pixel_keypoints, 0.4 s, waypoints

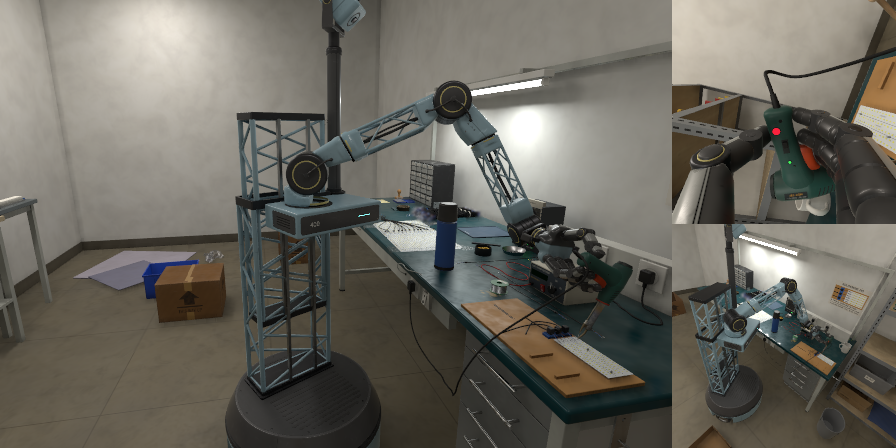R 627 96 936, 11 28 -95, -20 94 26, 32, tips 0 -28 176, 30 19 177, 0 28 177, -30 57 178. Base. Camera 548, 0 -97 -25

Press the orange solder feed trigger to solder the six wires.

R720532500755547502749568499t500525490i500482492m500480493r500506499 B500500500
